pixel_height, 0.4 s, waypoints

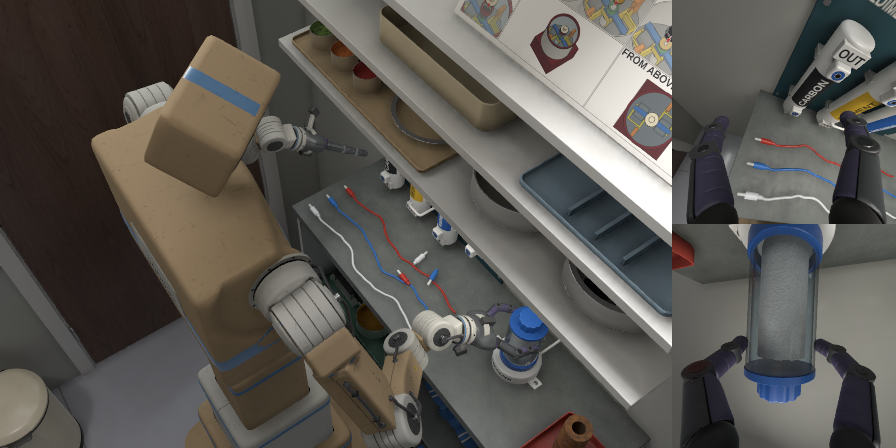R 347 1398 753, 87 43 23, -25 1 97, 77, tips 0 -50 146, 0 43 147. L -41 1368 1274, 69 61 38, 67 -36 -64, 126, tips 0 75 146, 0 -74 147. Base. Camera 1556, -3 80 60, 100 4 0

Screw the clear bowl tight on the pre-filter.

R530317213484493552515t500496500i500510500 L342146187 B500500500
